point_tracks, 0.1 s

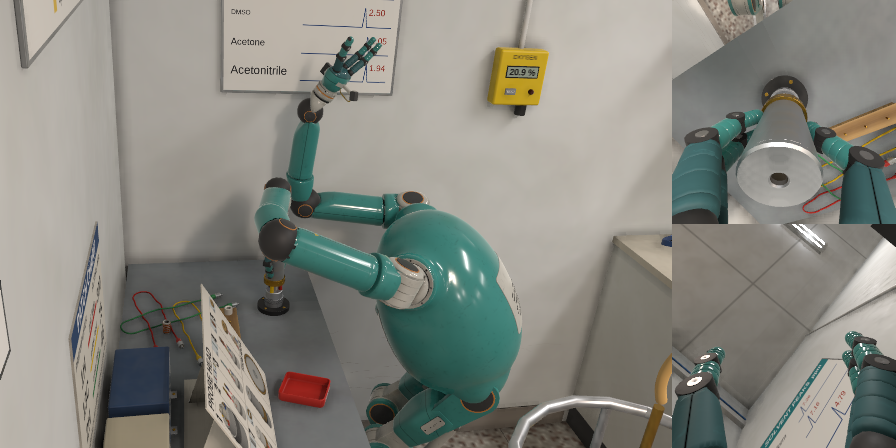R 67 -465 1773, 59 -67 -45, 47 -17 86, 126, tips 0 -75 146, 12 74 147, -12 74 147. L -170 123 1911, -7 90 44, -31 40 -87, 42, tips 0 30 145, 12 -30 147, -12 -29 147. Base. Camera 1872, 8 -91 -42
0: (333.8, 78.3, 1.827)
1: (348.2, 41.1, 1.710)
2: (373.0, 44.1, 1.836)
3: (0.000, -0.075, 0.146)
4: (0.012, 0.074, 0.147)
5: (-0.012, 0.074, 0.147)
10: (275.3, 228.7, 1.858)
11: (269.4, 272.4, 1.884)
12: (278.0, 262.3, 1.938)
13: (0.000, 0.030, 0.145)
14: (0.012, -0.030, 0.147)
15: (-0.012, -0.029, 0.147)
base: (0.000, 0.000, 0.000)

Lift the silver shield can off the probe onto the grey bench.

0: (333.9, 78.3, 1.827)
1: (348.3, 41.1, 1.710)
2: (373.1, 44.1, 1.836)
10: (275.9, 217.0, 1.844)
11: (271.0, 260.0, 1.876)
12: (277.6, 252.5, 1.917)
13: (0.000, 0.007, 0.138)
14: (0.012, -0.013, 0.142)
15: (-0.012, -0.011, 0.142)
